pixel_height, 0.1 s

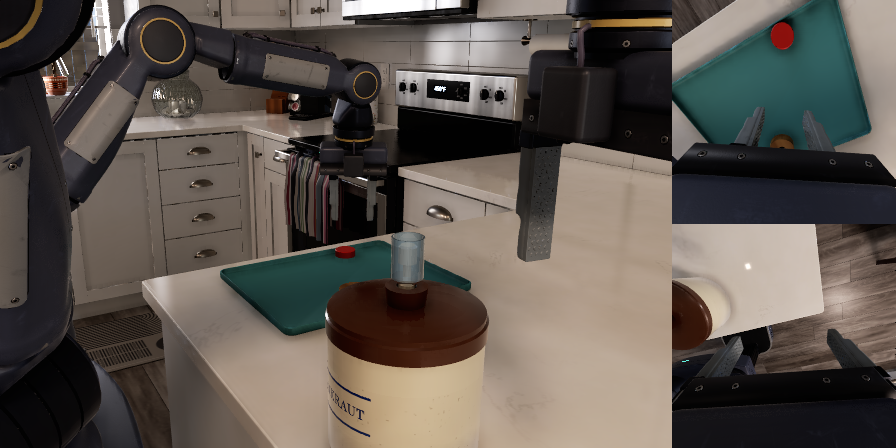R 153 125 332, -1 100 0, 37 0 -93, 110. L 28 281 1039, -1 100 9, 100 1 -1, 49. Base. Camera 400, 0 28 96, 100 0 0

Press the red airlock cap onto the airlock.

R603270275 L348218094500478499500 B500500500
